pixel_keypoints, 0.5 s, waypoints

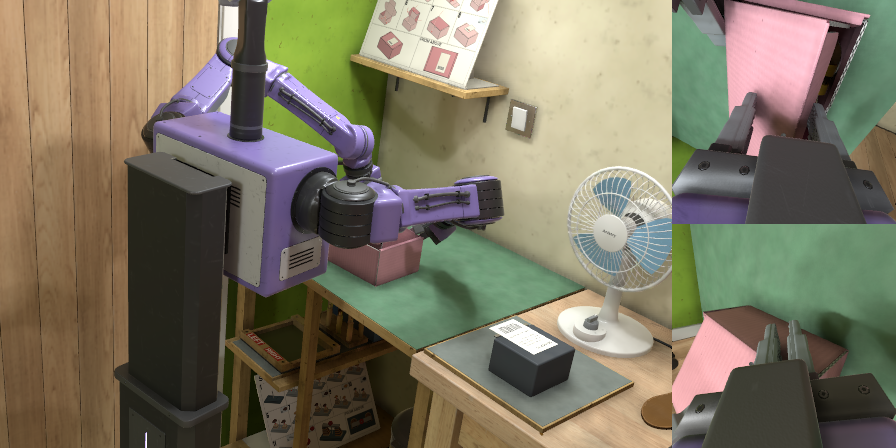R 197 32 2030, -46 38 80, 62 78 -1, 13. L 75 -23 1951, 16 79 59, -72 50 -48, 60. Base. Camera 864, 10 -92 -38

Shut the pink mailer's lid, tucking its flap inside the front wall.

R601492501572512500578525500 L522430502510506492536486500 B500500500
